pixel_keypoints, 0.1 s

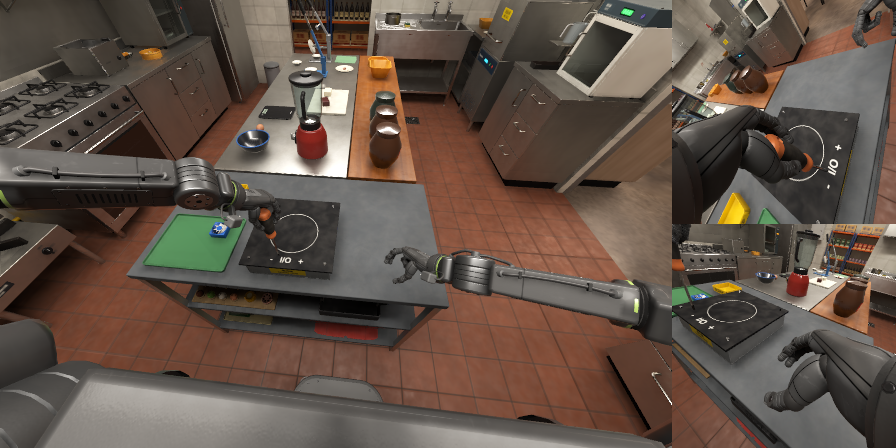R 152 124 600, -52 59 62, -15 -78 61, 44, tips 12 11 104, 20 67 105, 5 68 105, -8 34 55, -18 33 50. L -171 -4 563, -2 64 77, -66 57 -49, 24, tips 14 -19 104, 21 -54 105, 5 -58 105, -9 -36 47, -18 -35 43. Base. Head 6 51. Camera 721, 0 -62 -78

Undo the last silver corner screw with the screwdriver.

R589532501560586496552550505t500500500i500500500m500500500r500500500l500500500 L406439503415496518426490494t500480494i499507498m500511496r500501500l500500500 B500500500
